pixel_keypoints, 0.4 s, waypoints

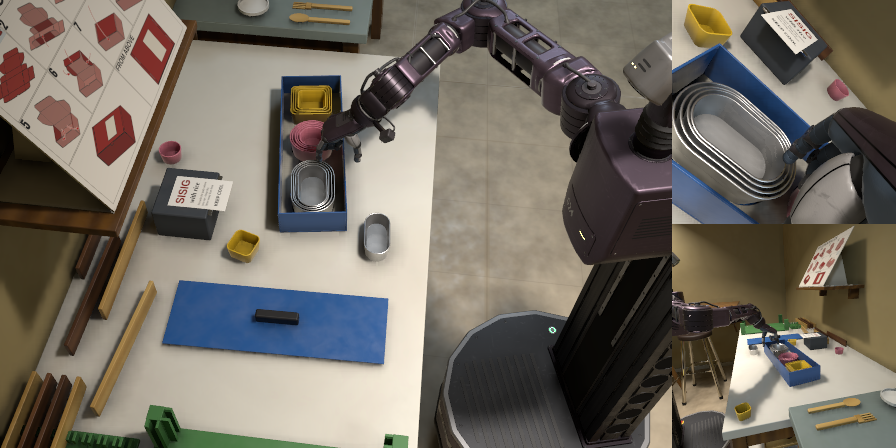R 5 -134 1496, 0 60 80, -100 0 0, 43, tips 13 1 105, 13 77 106, 5 36 62, -8 34 55, -18 33 50. Base. Camera 1196, 0 -61 -79

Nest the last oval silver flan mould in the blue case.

R541425447557487449521486450t500499500i500501500m500501500r500500500l500500501 B500500500
